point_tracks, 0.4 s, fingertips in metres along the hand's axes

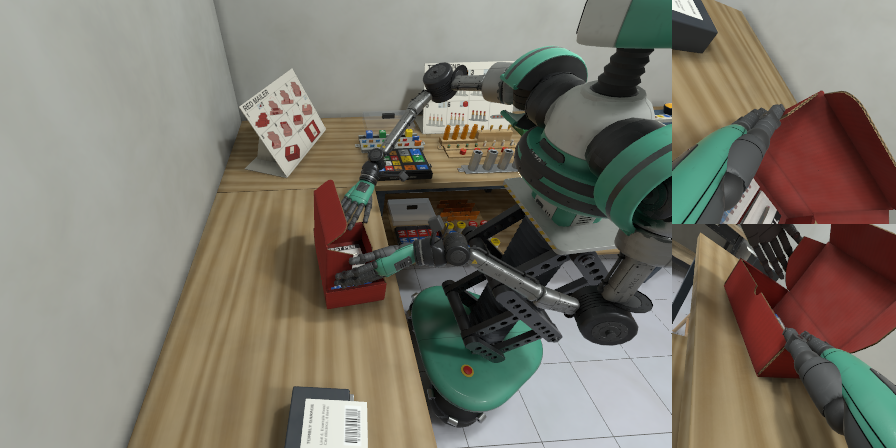R 70 0 1008, -16 90 41, -45 31 -84, 31, tips 56 104 74, 27 145 95, 5 155 101, -19 144 98, -40 123 86. L 54 48 755, -70 -37 61, 63 -72 28, 29, tips 55 -104 75, 27 -143 97, 5 -153 102, -17 -146 97, -39 -122 87. Base. Camera 713, -1 -72 -69
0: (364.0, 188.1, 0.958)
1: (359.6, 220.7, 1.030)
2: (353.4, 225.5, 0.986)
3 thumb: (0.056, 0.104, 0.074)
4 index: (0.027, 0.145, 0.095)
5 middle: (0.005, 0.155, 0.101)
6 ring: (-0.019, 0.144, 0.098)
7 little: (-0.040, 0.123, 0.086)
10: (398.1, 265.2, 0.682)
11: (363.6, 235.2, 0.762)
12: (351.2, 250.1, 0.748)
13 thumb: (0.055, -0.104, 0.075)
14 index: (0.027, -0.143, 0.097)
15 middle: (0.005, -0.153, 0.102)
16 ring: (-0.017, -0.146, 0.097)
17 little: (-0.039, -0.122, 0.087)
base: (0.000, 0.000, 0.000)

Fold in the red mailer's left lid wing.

0: (363.3, 191.7, 0.965)
1: (359.5, 223.8, 1.034)
2: (355.1, 227.7, 1.005)
4 index: (0.026, 0.143, 0.097)
5 middle: (0.003, 0.136, 0.118)
6 ring: (-0.016, 0.140, 0.103)
7 little: (-0.040, 0.122, 0.086)
10: (393.0, 284.5, 0.640)
11: (368.4, 247.1, 0.732)
12: (352.1, 260.3, 0.724)
13 thumb: (0.055, -0.103, 0.074)
16 ring: (-0.017, -0.147, 0.096)
17 little: (-0.040, -0.124, 0.084)
